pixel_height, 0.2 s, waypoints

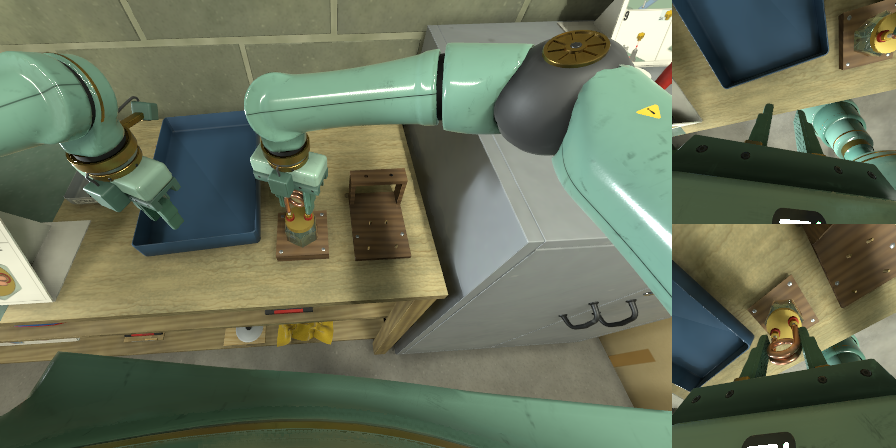R -73 445 322, 0 100 0, 95 0 -32, 40. L -271 388 255, 0 100 0, 92 0 -39, 30. Base. Camera 576, 0 85 53, 100 0 0

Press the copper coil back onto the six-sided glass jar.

R296203127500500500490 L163215189 B500500500
